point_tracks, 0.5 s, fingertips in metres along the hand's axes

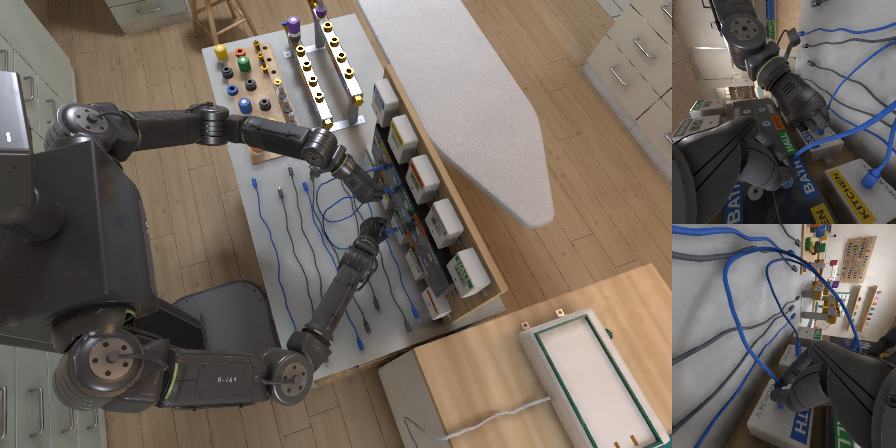R 132 25 1065, 71 5 71, -32 -86 39, 0, tips 13 31 105, 15 44 106, 5 36 62, -8 34 55, -18 33 49. L 109 -78 996, 70 5 71, -32 -87 38, 0, tips 13 -30 104, 14 -44 106, 6 -36 59, -8 -34 53, -18 -33 48. Base. Camera 1046, 0 -40 -92
0: (353.6, 230.2, 0.981)
1: (384.3, 235.1, 1.062)
2: (381.6, 228.8, 1.069)
3 thumb: (0.013, 0.031, 0.105)
4 index: (0.015, 0.044, 0.106)
5 middle: (0.005, 0.036, 0.062)
6 ring: (-0.008, 0.034, 0.055)
7 little: (-0.018, 0.033, 0.049)
10: (345.4, 187.2, 0.911)
11: (376.0, 189.3, 1.000)
12: (378.9, 195.8, 0.992)
13 thumb: (0.013, -0.030, 0.104)
14 index: (0.014, -0.044, 0.106)
15 middle: (0.006, -0.036, 0.059)
16 ring: (-0.008, -0.034, 0.053)
17 little: (-0.018, -0.033, 0.048)
base: (0.000, 0.000, 0.000)

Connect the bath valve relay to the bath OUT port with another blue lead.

0: (359.4, 228.1, 0.981)
1: (389.6, 233.2, 1.062)
2: (386.9, 226.9, 1.069)
3 thumb: (0.014, 0.045, 0.100)
4 index: (0.016, 0.029, 0.100)
5 middle: (0.006, 0.036, 0.056)
6 ring: (-0.008, 0.034, 0.051)
7 little: (-0.017, 0.033, 0.046)
10: (351.6, 184.4, 0.910)
11: (381.7, 186.6, 0.999)
12: (384.6, 193.1, 0.992)
13 thumb: (0.014, -0.043, 0.100)
14 index: (0.017, -0.031, 0.101)
15 middle: (0.006, -0.036, 0.054)
16 ring: (-0.008, -0.034, 0.050)
17 little: (-0.017, -0.033, 0.046)
